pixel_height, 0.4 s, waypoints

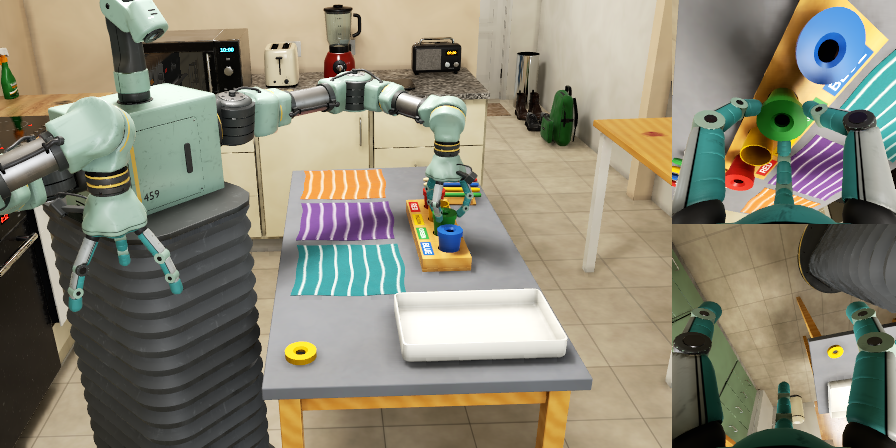R -333 487 901, 0 100 0, 67 0 74, 142, tips 0 -82 147, 71 41 147, -71 41 147. L 244 648 1508, 0 100 0, -49 0 -87, 52, tips 0 32 146, 31 -19 146, -30 -17 146. Base. Camera 739, -1 41 91, 100 3 0

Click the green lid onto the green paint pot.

R125280252500500500500 L443214083500500500474t500495498i492505497m508504497
